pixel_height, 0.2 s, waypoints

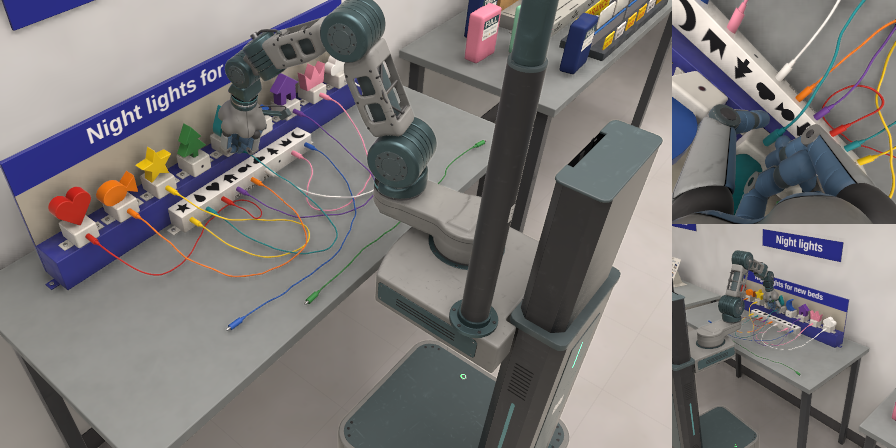R -238 946 1306, -18 97 19, -65 2 -76, 18, tips 0 -39 157, -16 0 127, 0 -2 144, 22 0 96. Base. Camera 1056, 0 67 74, 100 0 0

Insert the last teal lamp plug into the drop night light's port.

R240149118500500500485t500499500i499500500m500491492r501500502 B500500500
